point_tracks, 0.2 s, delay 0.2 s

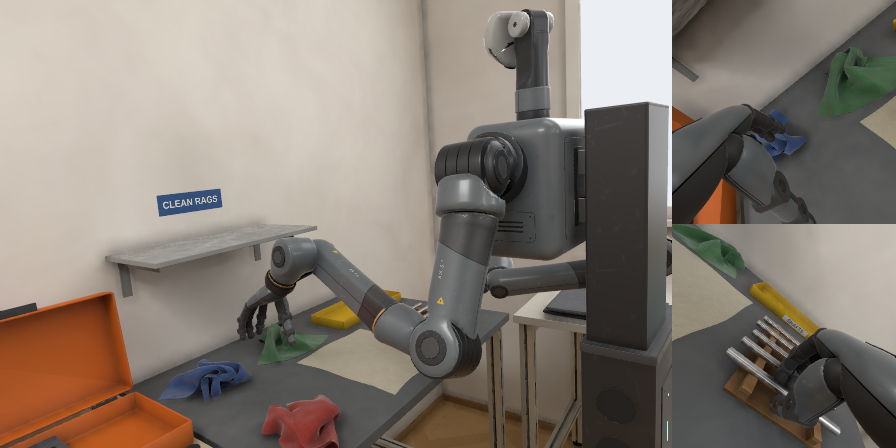R 325 278 1334, -12 95 29, -77 -28 58, 16, tips 16 31 123, 25 63 125, 6 63 125, -14 63 121. L -142 249 1021, 8 99 14, 78 3 -63, 96, tips 17 13 122, 29 -106 123, 6 -107 125, -18 -107 121. Base. Camera 502, -8 -99 -13
0: (454.3, 280.6, 1.299)
1: (451.8, 320.5, 1.324)
2: (440.7, 315.7, 1.345)
3: (0.016, 0.031, 0.123)
4: (0.025, 0.063, 0.125)
5: (0.006, 0.063, 0.125)
6: (-0.014, 0.063, 0.121)
10: (266.0, 282.4, 1.005)
11: (289.9, 339.3, 0.985)
12: (254.0, 329.9, 1.058)
13: (0.017, 0.013, 0.122)
14: (0.029, -0.106, 0.123)
15: (0.006, -0.107, 0.125)
16: (-0.018, -0.107, 0.121)
base: (0.000, 0.000, 0.000)

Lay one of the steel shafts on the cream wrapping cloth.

0: (454.5, 281.0, 1.299)
1: (450.4, 320.2, 1.327)
2: (442.3, 316.7, 1.342)
3: (0.016, 0.035, 0.124)
4: (0.024, 0.056, 0.125)
5: (0.006, 0.057, 0.125)
6: (-0.014, 0.058, 0.121)
10: (266.0, 282.5, 1.005)
11: (289.9, 339.3, 0.985)
12: (254.1, 330.0, 1.058)
